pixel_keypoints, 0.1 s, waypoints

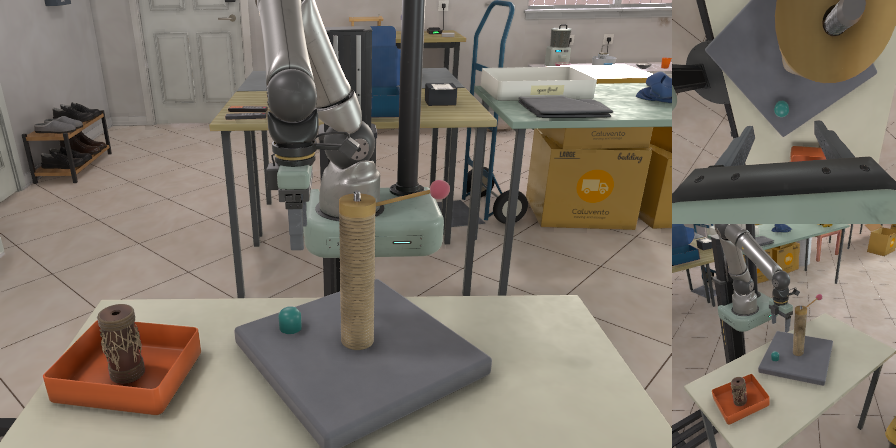R -61 11 970, 2 91 41, -1 41 -91, 81. Base. Camera 641, -2 -91 -41

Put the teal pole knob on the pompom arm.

R451468539450545534458585539 B500500500
